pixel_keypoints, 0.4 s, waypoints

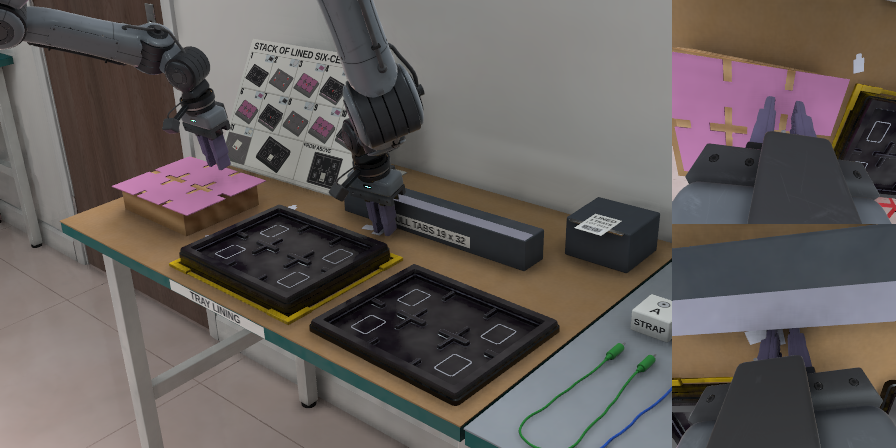R 93 3 1666, 20 80 57, 78 23 -58, 15. L -243 -131 1798, 21 81 55, 71 26 -66, 24. Base. Camera 732, -7 -90 -42

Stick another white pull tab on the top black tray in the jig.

R536419498534493500557502494 L365328500 B500500500
